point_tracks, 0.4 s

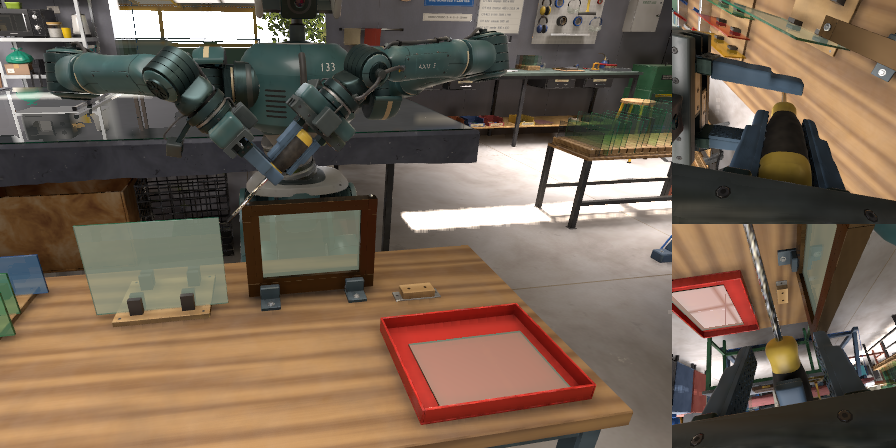R -110 -90 724, 62 61 50, -31 -40 86, 53. L -90 -108 724, -68 73 8, 66 57 49, 29. Base. Camera 1279, 1 -91 -41
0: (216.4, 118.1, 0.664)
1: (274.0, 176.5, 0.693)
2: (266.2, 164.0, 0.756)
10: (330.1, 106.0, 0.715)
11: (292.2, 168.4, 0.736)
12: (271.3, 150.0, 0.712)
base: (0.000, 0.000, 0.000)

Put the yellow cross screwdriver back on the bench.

0: (216.0, 118.5, 0.664)
1: (271.8, 173.0, 0.709)
2: (268.1, 166.9, 0.739)
10: (330.1, 105.6, 0.714)
11: (286.4, 162.9, 0.729)
12: (277.3, 154.9, 0.718)
